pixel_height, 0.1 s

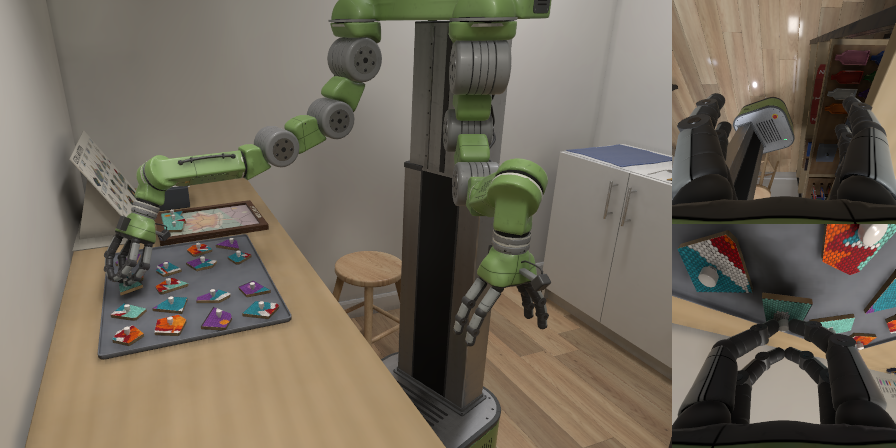R -503 545 1070, -31 83 -46, 83 0 -56, 8, tips 18 -12 146, 18 12 146, -18 7 145, -18 -7 144. L 284 504 788, 0 100 0, -94 0 -33, 126, tips 18 74 147, 18 -74 147, -18 -74 147, -18 74 147. Base. Camera 601, 0 37 93, 100 1 0

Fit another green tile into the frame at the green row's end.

R118270071500500500492t500504498i500494498m500499499r500501500 L500324097 B500500500
